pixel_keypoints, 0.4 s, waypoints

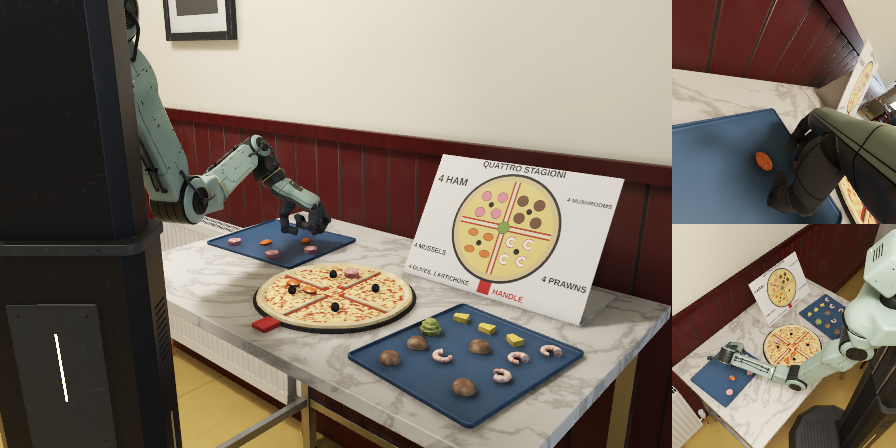R -84 32 1589, 2 96 29, 99 3 -15, 19, tips 22 29 129, 23 83 130, 8 52 90, -14 48 79. Base. Camera 1390, -1 -96 -29

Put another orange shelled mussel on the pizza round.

R467453514460515515477517512t500500500i500500500m500500500r500501500 B500500500
